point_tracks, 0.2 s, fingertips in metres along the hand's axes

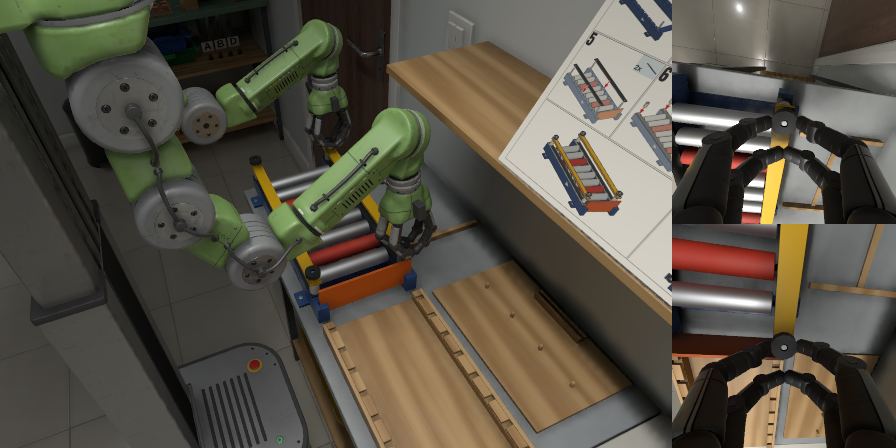R 140 43 953, 14 75 65, 86 -42 29, 23, tips 18 -19 146, 18 20 147, -18 6 142, -18 -6 142. L -12 -205 1229, 8 77 63, 87 -37 33, 22, tips 19 19 146, 18 -19 146, -18 -6 142, -18 6 142. Base. Camera 799, -5 -73 -68
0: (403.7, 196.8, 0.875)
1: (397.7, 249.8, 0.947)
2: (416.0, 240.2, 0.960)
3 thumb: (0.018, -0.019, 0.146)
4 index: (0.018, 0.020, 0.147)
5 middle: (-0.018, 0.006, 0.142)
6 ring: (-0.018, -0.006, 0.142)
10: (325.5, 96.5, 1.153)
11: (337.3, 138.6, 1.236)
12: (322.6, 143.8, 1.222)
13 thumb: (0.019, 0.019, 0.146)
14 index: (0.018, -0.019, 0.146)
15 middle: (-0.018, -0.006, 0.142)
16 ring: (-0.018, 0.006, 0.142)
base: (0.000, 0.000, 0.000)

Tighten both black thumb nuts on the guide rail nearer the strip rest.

0: (401.1, 197.1, 0.876)
1: (395.1, 246.6, 0.954)
2: (409.8, 245.4, 0.952)
3 thumb: (0.018, -0.006, 0.141)
4 index: (0.018, 0.000, 0.139)
5 middle: (-0.018, 0.001, 0.140)
6 ring: (-0.018, 0.000, 0.139)
10: (323.9, 96.6, 1.152)
11: (332.3, 141.4, 1.227)
12: (321.4, 141.9, 1.228)
13 thumb: (0.019, 0.007, 0.141)
14 index: (0.018, 0.000, 0.139)
15 middle: (-0.018, 0.000, 0.139)
16 ring: (-0.018, 0.001, 0.140)
